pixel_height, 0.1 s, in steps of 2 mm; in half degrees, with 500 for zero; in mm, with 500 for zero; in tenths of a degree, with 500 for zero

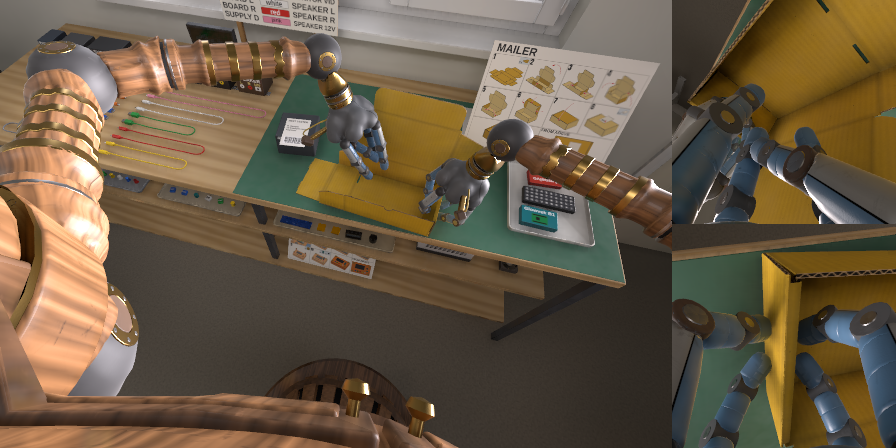R 268 737 499, -26 96 9, -41 -20 89, 31, tips 0 -27 175, 24 1 173, 1 23 174, -26 -3 174. L 83 636 572, 40 90 -16, -84 43 32, 0, tips 0 -27 161, 32 -5 190, -1 -37 191, -32 -3 189. Base. Camera 1542, 0 86 52, 100 0 0

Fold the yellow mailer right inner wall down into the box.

R433206403500500500485t500504499i496497499m499497498r502501499 L380172436499499495500t500497497i500500500m500504499r500500500 B500500500
